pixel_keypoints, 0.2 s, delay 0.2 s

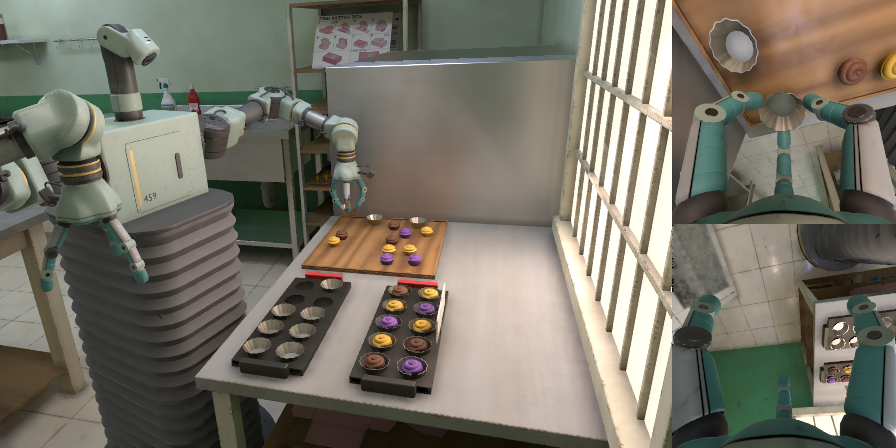R -381 71 838, 5 93 35, 81 -24 53, 142, tips 0 -82 147, 71 41 147, -71 41 147. L 40 -62 1681, 5 94 35, -6 35 -93, 52, tips 0 33 147, 31 -17 147, -29 -17 147. Base. Camera 623, -5 -93 -35

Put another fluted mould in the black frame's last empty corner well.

R252460499213587499317543499 L502430433503492438505482432t500495499i494504498m507504498 B500500500
